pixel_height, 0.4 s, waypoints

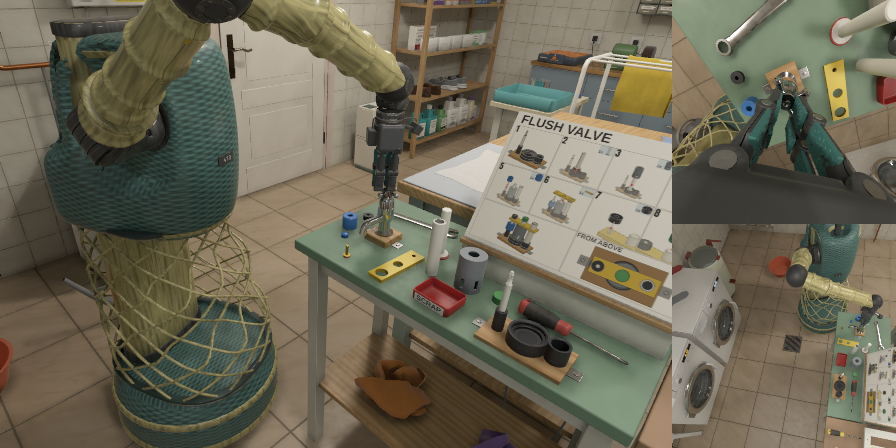R 129 426 988, 0 100 0, 9 0 -100, 17. Camera 587, 2 48 88, 100 -3 0

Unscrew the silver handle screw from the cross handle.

R384179161500603500500
